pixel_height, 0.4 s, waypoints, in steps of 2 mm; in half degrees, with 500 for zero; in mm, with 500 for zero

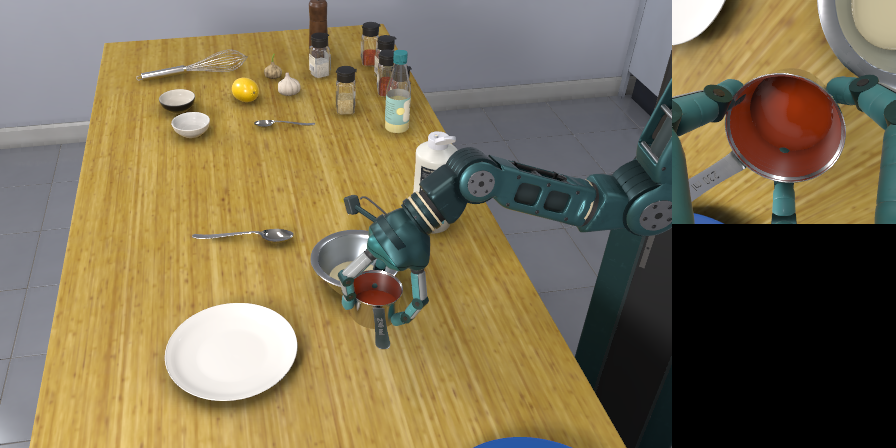R 56 763 814, -30 95 -3, 87 29 39, 71, tips 0 -42 152, 39 22 152, -38 22 152. Camera 1749, 0 61 80, 100 0 0

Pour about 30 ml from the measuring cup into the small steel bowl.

R358248509500516499486t500509498i481491495m518491495
